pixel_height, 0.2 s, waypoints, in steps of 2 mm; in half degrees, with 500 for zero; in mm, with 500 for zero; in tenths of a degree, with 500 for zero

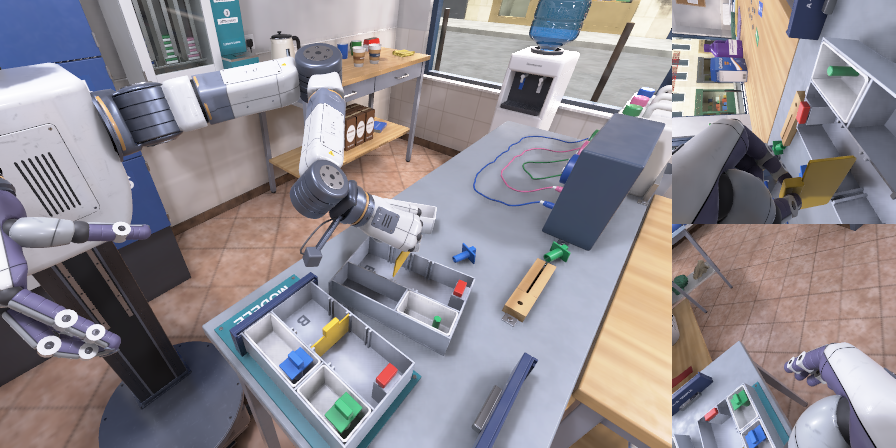R -218 253 222, 79 56 24, 3 36 -93, 96, tips 15 -12 123, 21 106 124, 4 106 125, -13 107 122, -28 104 102. L 131 419 468, 40 72 57, -84 2 55, 0, tips 15 -37 124, 16 -58 125, 7 -45 63, -10 -43 56, -22 -42 51. Base. Camera 1424, 0 62 78, 100 1 0

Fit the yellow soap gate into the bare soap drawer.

R122281585 L404242500498501498501t501493498i501506497m500500500r500500500l500500500 B500500500
